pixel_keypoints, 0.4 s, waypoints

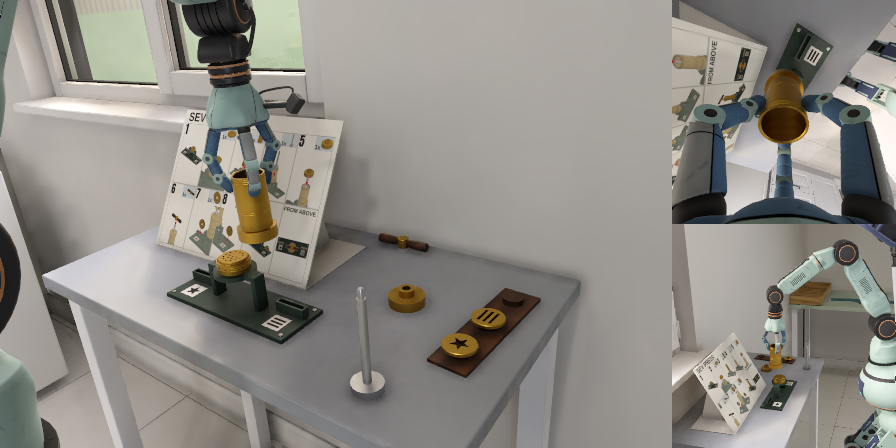R -133 -64 836, 11 91 39, -65 36 -67, 45, tips 0 -30 146, 26 15 146, -27 16 146. Base. Camera 470, -8 -92 -39

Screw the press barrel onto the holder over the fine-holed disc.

R371337510395444507376461511t500521491i475486487m527483486 B500500500
